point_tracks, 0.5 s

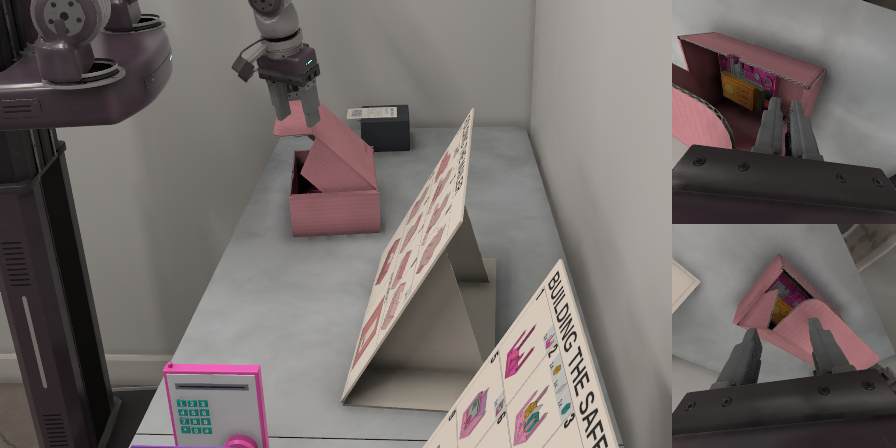R -66 -189 1463, 15 79 60, -81 -25 54, 54. L -71 -190 1707, 20 98 -4, 5 3 100, 11. Base. Camera 666, -5 -91 -42
0: (283.5, 50.0, 1.391)
1: (313.9, 117.2, 1.443)
2: (280.2, 109.5, 1.483)
10: (288.1, 70.7, 1.712)
11: (300.5, 129.7, 1.723)
12: (299.0, 127.5, 1.692)
base: (0.000, 0.000, 0.000)

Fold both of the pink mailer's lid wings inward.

0: (298.8, 38.0, 1.495)
1: (318.6, 100.8, 1.562)
2: (278.5, 98.8, 1.564)
10: (288.3, 71.0, 1.713)
11: (300.5, 130.0, 1.723)
12: (299.1, 127.8, 1.693)
